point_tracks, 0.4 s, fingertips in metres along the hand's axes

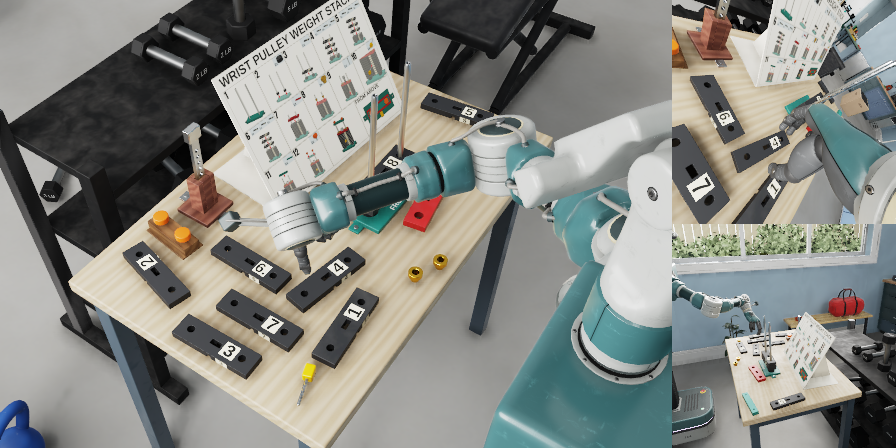R -46 45 1281, 10 66 75, 11 -75 65, 56, tips 15 11 124, 24 82 125, 6 82 126, -10 40 66, -21 39 60. Base. Camera 1108, 0 -67 -75
0: (298.9, 201.5, 1.191)
1: (305.1, 267.2, 1.256)
2: (311.3, 232.5, 1.306)
3 thumb: (0.015, 0.011, 0.124)
4 index: (0.024, 0.082, 0.125)
5 middle: (0.006, 0.082, 0.126)
6 ring: (-0.010, 0.040, 0.066)
7 little: (-0.021, 0.039, 0.060)
base: (0.000, 0.000, 0.000)

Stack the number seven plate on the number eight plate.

0: (263.4, 227.2, 1.190)
1: (264.6, 291.5, 1.255)
2: (285.0, 258.6, 1.300)
3 thumb: (0.015, 0.012, 0.124)
4 index: (0.024, 0.083, 0.125)
5 middle: (0.006, 0.083, 0.126)
6 ring: (-0.010, 0.040, 0.065)
